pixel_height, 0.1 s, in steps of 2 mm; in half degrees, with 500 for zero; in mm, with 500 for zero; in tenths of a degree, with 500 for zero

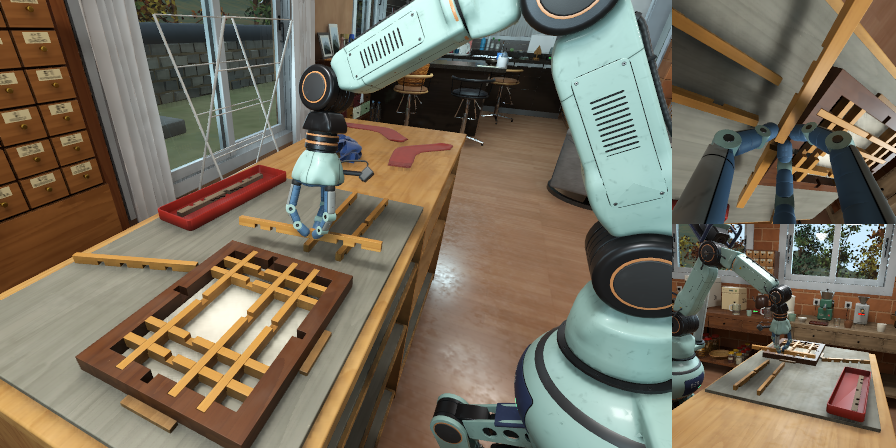R -33 342 580, -8 97 -22, -39 -24 -89, 13, tips 0 -16 146, 12 8 145, -11 7 146. Base. Camera 1275, 2 49 87, 100 -3 0

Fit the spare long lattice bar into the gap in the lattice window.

R311229467500503500487t500504498i503499501m499496499 B500500500
